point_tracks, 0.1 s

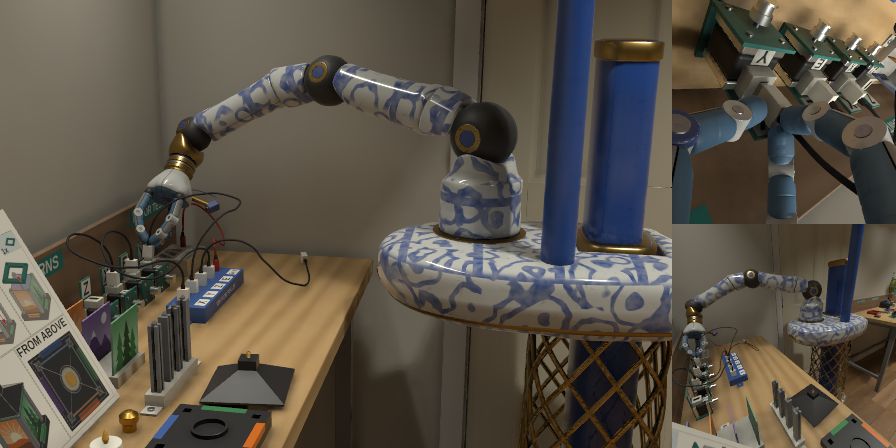R -359 29 1554, -25 86 -45, -12 -49 -87, 9, tips 0 -21 147, 7 2 144, -9 2 145. Base. Camera 510, 0 -97 -25
0: (171.5, 186.1, 1.608)
1: (152.6, 241.4, 1.567)
2: (147.9, 234.4, 1.542)
3: (0.000, -0.021, 0.147)
4: (0.007, 0.002, 0.144)
5: (-0.009, 0.002, 0.145)
base: (0.000, 0.000, 0.000)

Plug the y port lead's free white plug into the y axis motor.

0: (171.5, 187.1, 1.608)
1: (151.9, 241.4, 1.564)
2: (148.6, 236.6, 1.546)
4: (-0.005, -0.001, 0.138)
5: (0.003, 0.001, 0.139)
